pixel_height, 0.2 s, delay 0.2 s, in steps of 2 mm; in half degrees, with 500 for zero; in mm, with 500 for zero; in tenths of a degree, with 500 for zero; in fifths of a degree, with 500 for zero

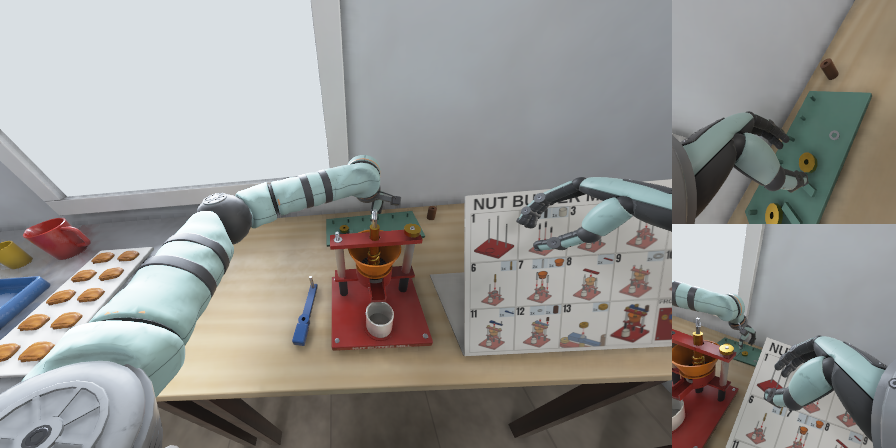R 246 215 222, -46 86 23, 15 -18 97, 26, tips 13 20 105, 20 59 105, 6 59 105. L 82 408 530, 0 100 0, -35 0 -94, 46, tips 13 -10 105, 18 -69 106, 4 -68 105. Base. Head 28 29. Camera 1324, -6 63 78, 100 9 0

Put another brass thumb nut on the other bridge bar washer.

R536230554500500500499t500500500m500499500 L375220445500498500501t500500500i500500500m500500500 B500500500 E500500
